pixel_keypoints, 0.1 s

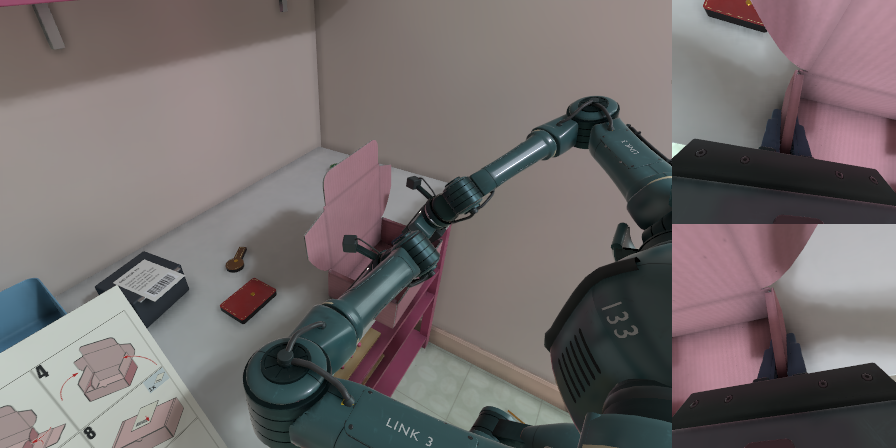R 152 39 887, -47 46 75, 55 -52 66, 9. L 25 146 742, -49 47 74, 55 -49 68, 10. Base. Camera 1359, -2 -81 -58

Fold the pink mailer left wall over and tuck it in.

R595493504560529508563522501 L546583518514609511507620516 B500500500
